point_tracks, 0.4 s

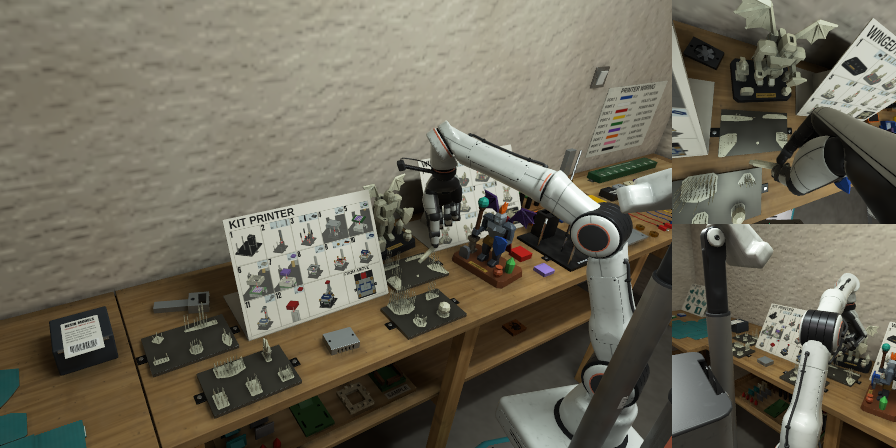R 280 46 1353, 4 100 1, 11 -1 99, 0, tips 23 53 176, 23 77 178, 9 64 89, -14 61 79, -31 59 72. Base. Camera 853, 6 -86 -51
0: (432.7, 196.8, 1.352)
1: (434.4, 239.4, 1.343)
2: (433.8, 239.1, 1.363)
3: (0.023, 0.053, 0.176)
4: (0.023, 0.077, 0.178)
5: (0.009, 0.064, 0.089)
6: (-0.014, 0.061, 0.079)
7: (-0.031, 0.059, 0.072)
base: (0.000, 0.000, 0.000)

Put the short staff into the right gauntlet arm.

0: (424.3, 192.3, 1.364)
1: (430.4, 234.1, 1.349)
2: (427.9, 234.3, 1.369)
3: (0.025, 0.068, 0.171)
4: (0.025, 0.063, 0.173)
